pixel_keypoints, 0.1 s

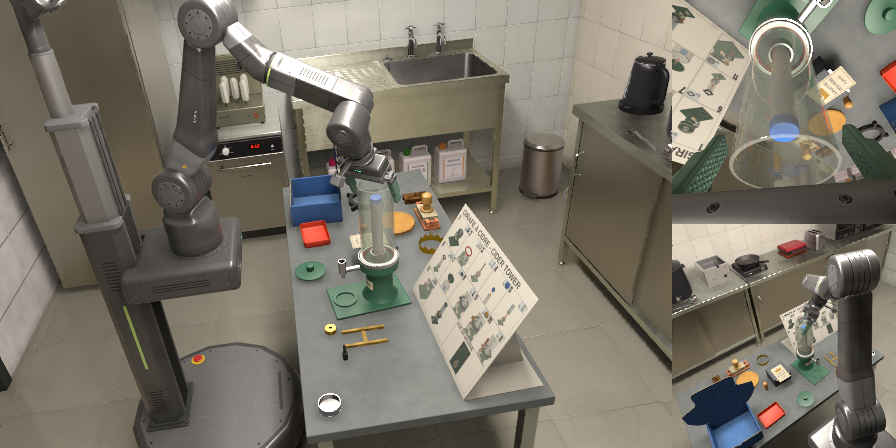R 93 -77 1332, 31 57 76, -83 -23 51, 107. Base. Camera 952, -8 -85 -52

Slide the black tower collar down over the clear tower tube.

R524401501 B500500500
